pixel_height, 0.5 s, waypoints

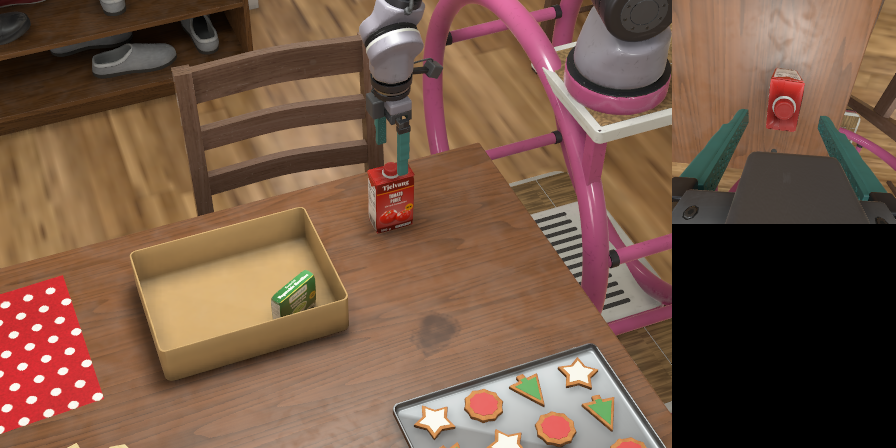R 57 1285 1494, 1 100 1, -38 0 92, 80. Camera 1454, -2 70 72, 100 3 0

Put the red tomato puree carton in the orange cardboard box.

R389191075499502500500
